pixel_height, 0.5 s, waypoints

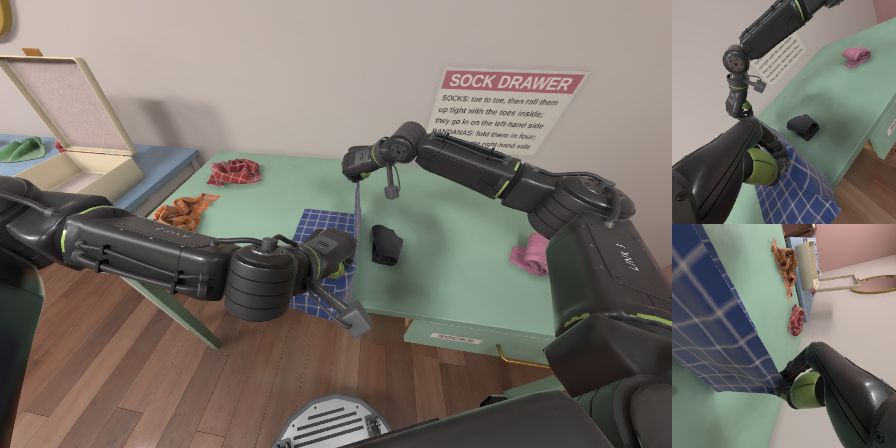R 62 377 567, 11 80 59, -99 2 15, 0, tips 14 42 125, 22 49 125, 7 49 126, -12 47 121, -27 49 109. L 14 372 243, 13 97 21, -51 25 -82, 0, tips 13 -50 120, 17 -57 126, 4 -55 125, -12 -49 122, -27 -51 109. Base. Head -12 45. Camera 732, 0 71 71, 100 0 0

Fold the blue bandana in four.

R343182334497502497500t506535482i497482491m498489494r500500500l499501500 L322273338503494498500t506479488i503521491m501509496r500500500l500500500 B500500500
